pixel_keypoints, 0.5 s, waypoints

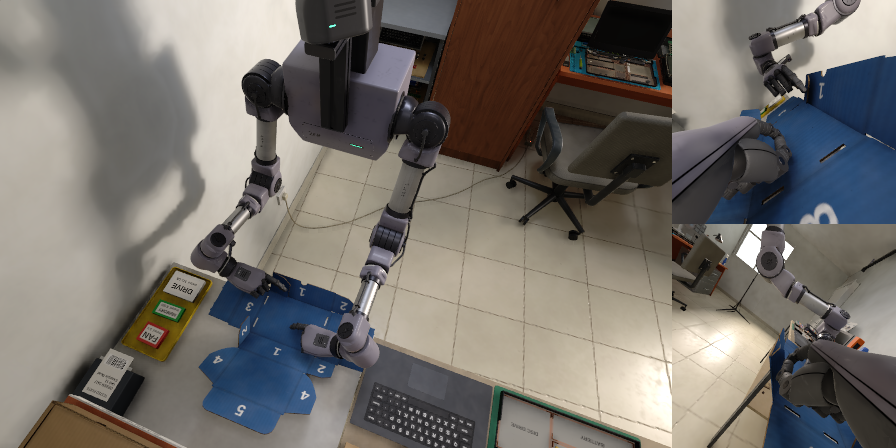R -221 207 1152, 31 62 72, 88 9 -46, 0, tips 33 78 94, 26 110 122, 5 40 64, -11 37 59, -27 36 54. L -81 351 1096, -32 42 85, 89 44 11, 0, tips 32 -78 95, 26 -110 121, 5 -40 64, -11 -37 59, -27 -36 55. Base. Camera 1921, 1 -54 -84

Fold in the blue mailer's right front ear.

R404563503421595496425598493t500500501i500501499m500500500r500500500l500500500 L483659507477672507471668507t500500500i499515504m500500500r500500500l500500501 B500500500
